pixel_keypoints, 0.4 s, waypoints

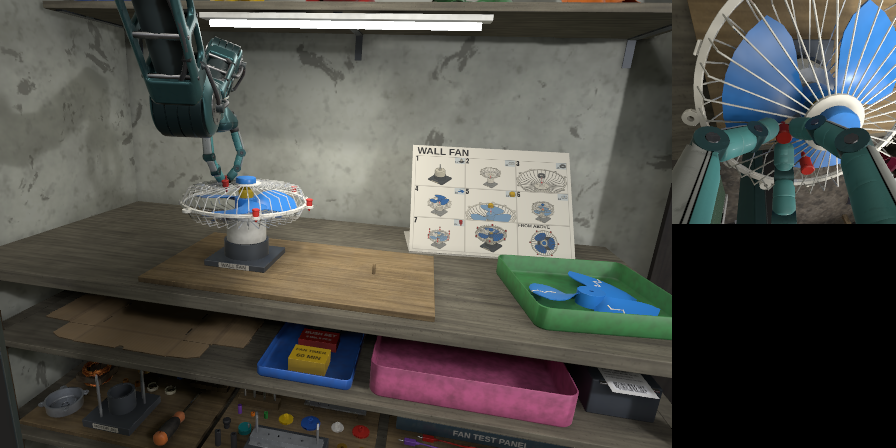R -249 -110 961, 12 97 21, 74 5 -67, 13, tips 0 -14 152, 12 7 153, -13 8 153. Base. Camera 370, 5 -96 -27

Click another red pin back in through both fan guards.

R378342500384425498390424502t500526483i468482473m532482474
